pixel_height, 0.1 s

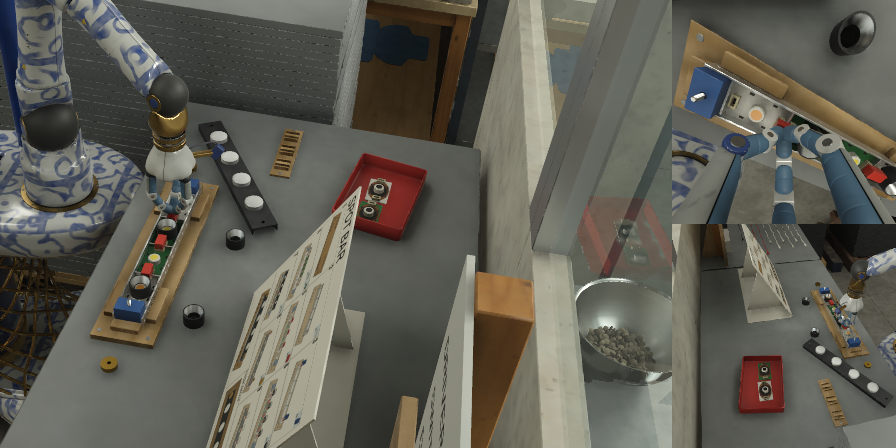R -218 1051 1235, 1 100 -1, -14 -1 -99, 0, tips 0 -7 146, 6 3 146, -5 3 146. Base. Camera 1110, 6 65 76, 100 -10 0

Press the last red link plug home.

R172209049500500500501t500511494i486492491m515491491 B500500500
